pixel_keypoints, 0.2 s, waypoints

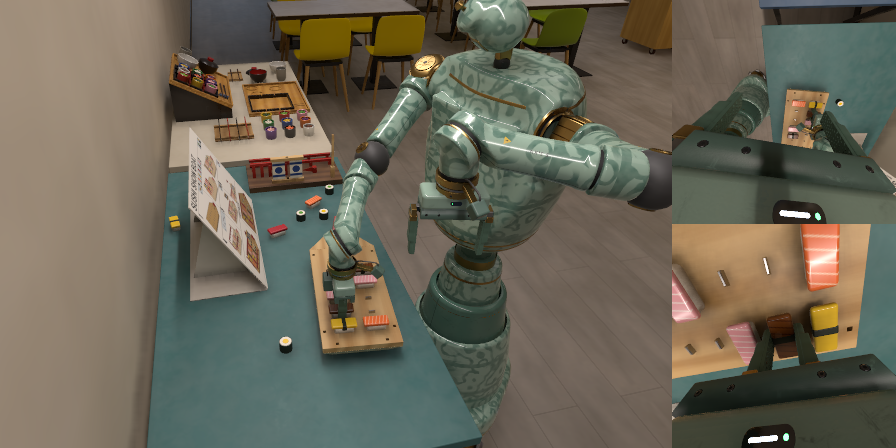R 13 211 1234, -1 82 58, 12 57 -81, 28. L 197 40 898, -1 82 57, -100 -2 1, 110. Base. Camera 1713, 1 -82 -57

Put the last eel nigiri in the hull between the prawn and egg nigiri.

R505565494503607499505634489 L617447500 B500500500
